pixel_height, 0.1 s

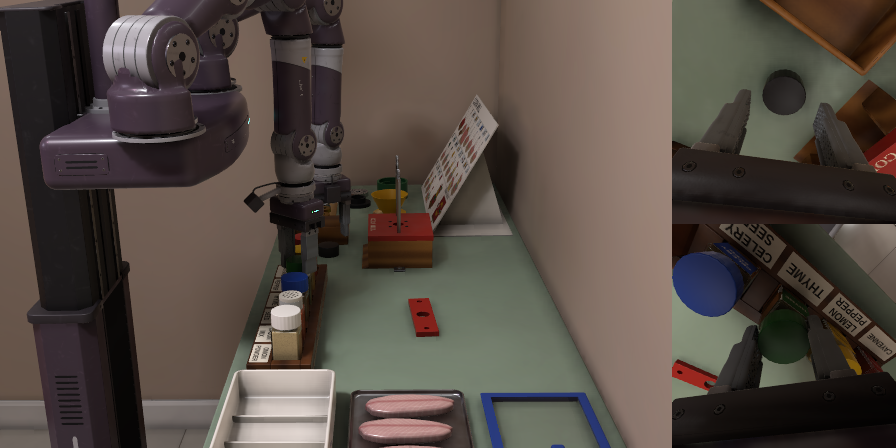R -84 541 1455, -1 100 -1, -71 1 70, 46. L -34 594 1792, 0 100 -1, 94 0 33, 64. Base. Camera 649, -1 31 95, 100 3 0

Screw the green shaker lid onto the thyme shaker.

R299262106500558499496 L328231054 B500500500
